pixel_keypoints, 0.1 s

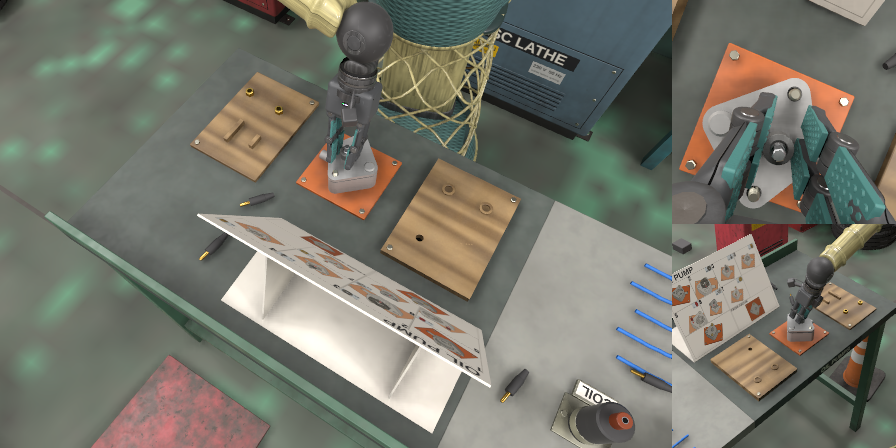R 15 -136 892, -12 67 73, -90 -38 20, 24. Camera 824, 0 -45 -89

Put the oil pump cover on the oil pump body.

R517309503512394505503389500
